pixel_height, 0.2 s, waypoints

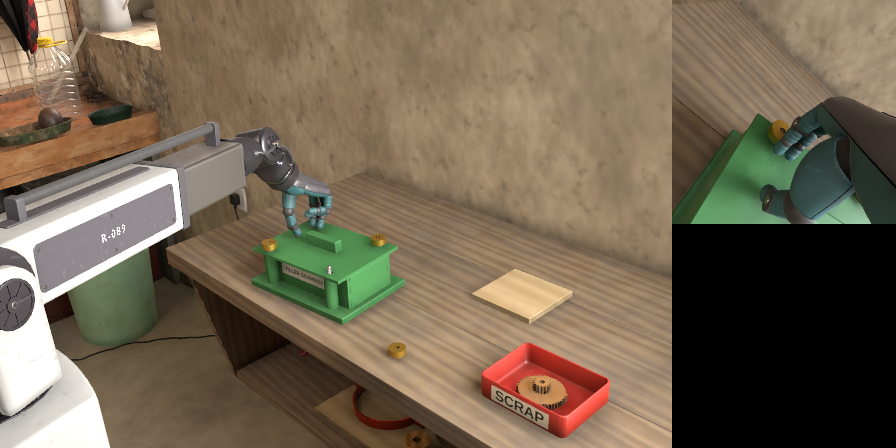R -103 639 1377, 0 100 1, 71 -1 71, 34, tips 15 22 122, 23 69 122, 6 73 123, -9 31 78, -18 32 70. Base. Camera 743, -3 42 91, 100 7 0

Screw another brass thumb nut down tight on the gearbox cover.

R299223103500499500499t500500500i501501501m500500500r500500499l500500501 B500500500
